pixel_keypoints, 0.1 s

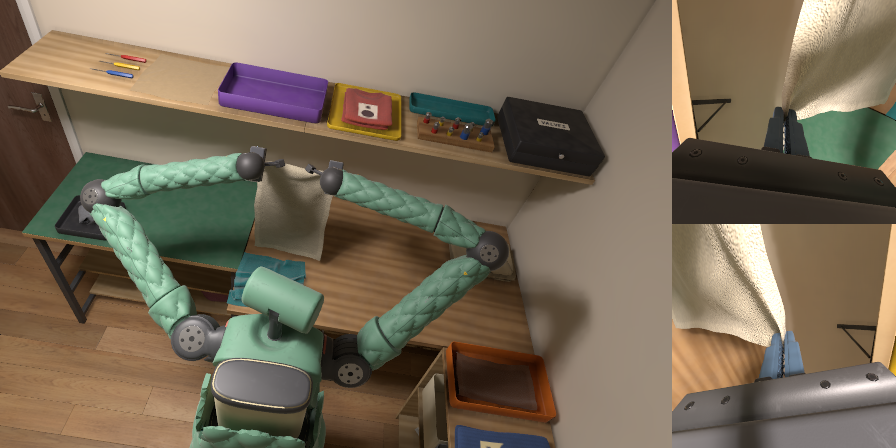R -8 -173 1571, 0 -19 98, 18 -97 -19, 4. L -264 -218 1561, 0 -19 98, -18 97 19, 4. Base. Camera 1547, 15 -67 -73

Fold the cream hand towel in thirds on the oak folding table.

R508434499506431499508427500 L429413499434412498434407499 B500500500
